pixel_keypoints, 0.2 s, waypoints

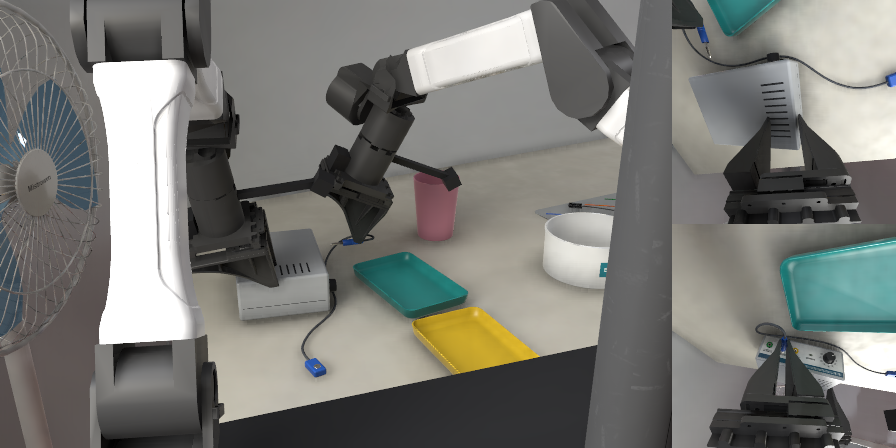R 35 15 1044, -43 80 43, 16 53 -83, 7. L -84 60 935, 14 77 62, 13 61 -78, 38. Camera 1257, -3 -92 -38

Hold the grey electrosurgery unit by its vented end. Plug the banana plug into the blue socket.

R561412500521509497523520503 L416458500436587502434546498
